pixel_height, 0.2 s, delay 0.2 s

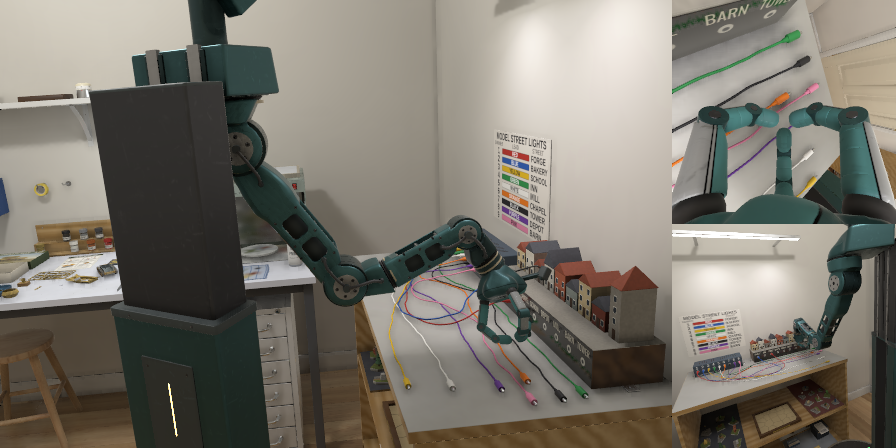R 326 506 999, 12 81 -57, -77 -29 -57, 15, tips 0 -16 137, 13 8 137, -14 8 137. Base. Camera 572, -2 24 97, 100 7 0

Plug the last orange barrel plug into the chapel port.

R519352048500507500501i500500500m500500500 B500500500
